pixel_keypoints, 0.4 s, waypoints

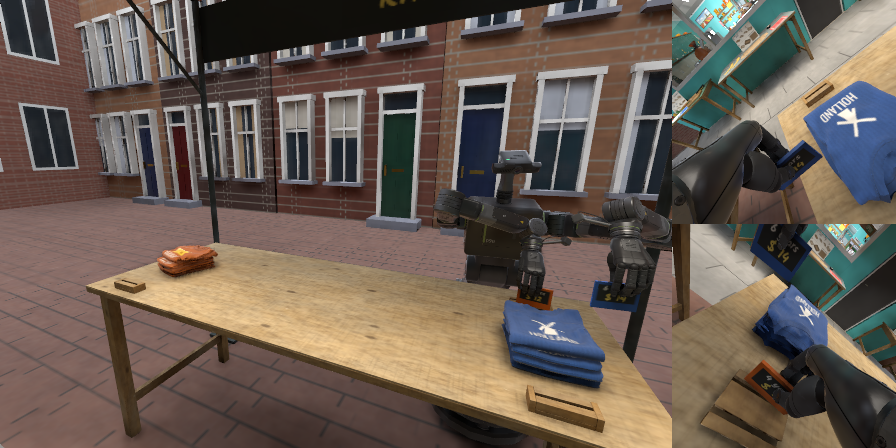R 679 234 1052, 0 97 23, -42 21 -88, 0, tips 16 38 124, 21 55 125, 4 52 125, -12 50 121, -27 50 109. L 734 173 801, -1 98 22, 41 -20 89, 0, tips 15 -38 125, 21 -53 126, 4 -53 125, -13 -50 121, -27 -49 109. Base. Camera 545, 0 -98 -22

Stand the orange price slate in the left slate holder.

R701535493696583493697586493t501524490i499486494m500492496r500498499l500500500 L787532500776596496778598504t498475489i498520491m500503498r501503499l501501500 B500500500
